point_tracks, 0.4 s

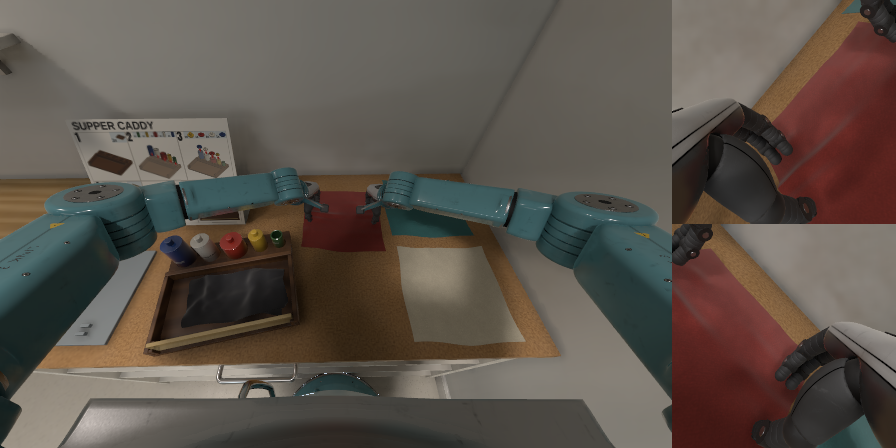R 112 -34 693, -1 60 80, -10 -79 60, 45, tips 15 17 124, 21 76 125, 5 77 125. L -74 -42 699, 1 60 80, -18 79 -59, 48, tips 15 -16 124, 21 -79 125, 4 -80 126. Base. Head 0 52. Camera 1358, 0 -62 -79
0: (377.2, 183.0, 0.598)
1: (373.3, 220.2, 0.674)
2: (369.1, 204.1, 0.713)
3: (0.015, 0.017, 0.124)
4: (0.021, 0.076, 0.125)
5: (0.005, 0.077, 0.125)
10: (307.4, 180.5, 0.603)
11: (308.6, 217.9, 0.678)
12: (314.0, 201.4, 0.719)
13: (0.015, -0.016, 0.124)
14: (0.021, -0.079, 0.125)
15: (0.004, -0.080, 0.126)
base: (0.000, 0.000, 0.000)
head: (0.002, 0.907)

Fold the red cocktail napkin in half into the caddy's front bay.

0: (376.0, 185.0, 0.616)
1: (372.4, 221.8, 0.690)
2: (368.2, 205.1, 0.732)
3: (0.015, 0.014, 0.125)
4: (0.021, 0.080, 0.125)
5: (0.005, 0.079, 0.125)
10: (308.2, 182.8, 0.621)
11: (309.2, 219.5, 0.695)
12: (314.5, 203.1, 0.737)
13: (0.015, -0.015, 0.124)
head: (0.000, 0.907)
